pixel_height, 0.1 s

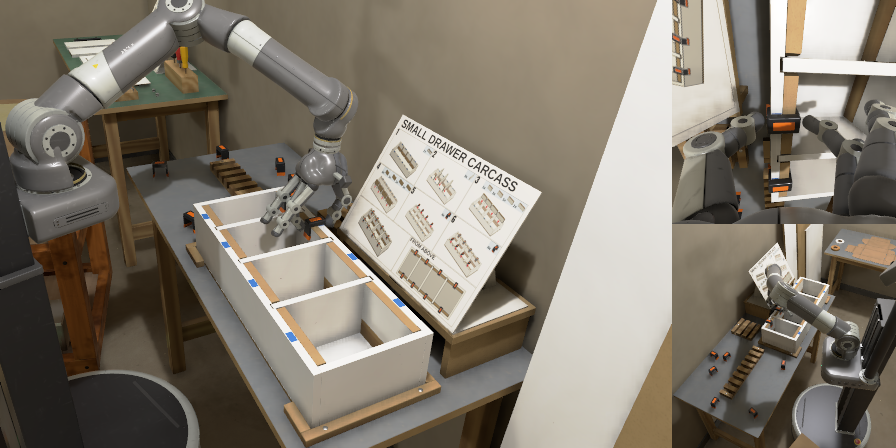R -15 687 1201, -10 99 -5, -87 -12 -48, 52, tips 0 -39 175, 30 109 168, 0 36 178, -30 109 169. Base. Camera 835, 2 50 87, 100 -5 0

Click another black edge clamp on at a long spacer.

R315211169500500500501t500500500i500513490m500500500r500512491 B500500500
